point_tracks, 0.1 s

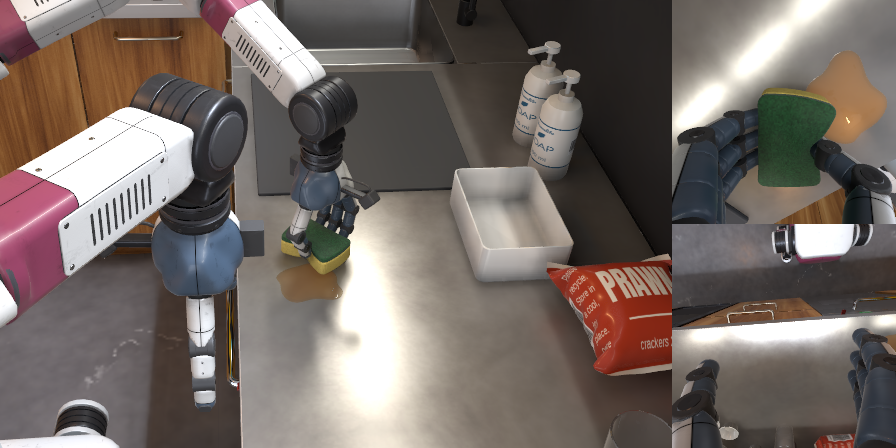R -125 103 776, -5 76 64, -11 -65 76, 126, tips 0 -75 145, 23 74 147, 0 74 147, -23 74 147. L -27 22 1237, -4 76 65, -62 49 -62, 39, tips 0 30 145, 23 -27 147, 0 -27 147, -23 -26 147. Camera 846, 4 -76 -65
0: (196.5, 236.1, 0.699)
1: (203.8, 390.7, 0.721)
2: (205.5, 277.0, 0.831)
3: (0.000, -0.075, 0.145)
4: (0.023, 0.074, 0.147)
5: (0.000, 0.074, 0.147)
6: (-0.023, 0.074, 0.147)
10: (319.7, 174.7, 1.159)
11: (305.0, 247.1, 1.219)
12: (329.4, 227.9, 1.255)
13: (0.000, 0.030, 0.145)
14: (0.023, -0.027, 0.147)
15: (0.000, -0.027, 0.147)
16: (-0.023, -0.026, 0.147)

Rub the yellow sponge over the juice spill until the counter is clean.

0: (196.7, 236.2, 0.699)
1: (203.9, 390.9, 0.721)
2: (205.6, 277.1, 0.831)
10: (316.6, 182.1, 1.162)
11: (305.2, 251.6, 1.226)
12: (323.5, 237.0, 1.253)
13: (0.000, 0.021, 0.143)
14: (0.023, -0.022, 0.146)
15: (0.000, -0.022, 0.146)
16: (-0.023, -0.022, 0.146)
